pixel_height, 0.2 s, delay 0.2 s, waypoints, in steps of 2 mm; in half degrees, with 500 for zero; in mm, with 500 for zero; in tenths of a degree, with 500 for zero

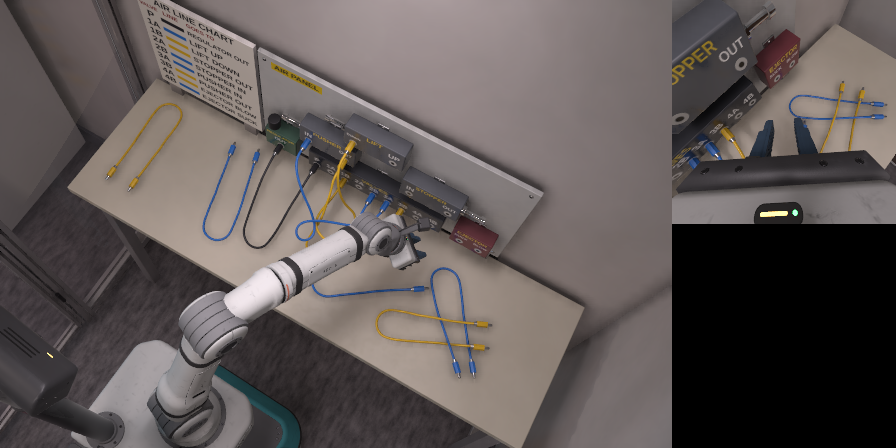R 245 1494 569, 56 81 18, 30 0 -95, 28. Base. Camera 2536, 4 92 39, 100 -4 0

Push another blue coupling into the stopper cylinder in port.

R420277471499528503500 B501500500
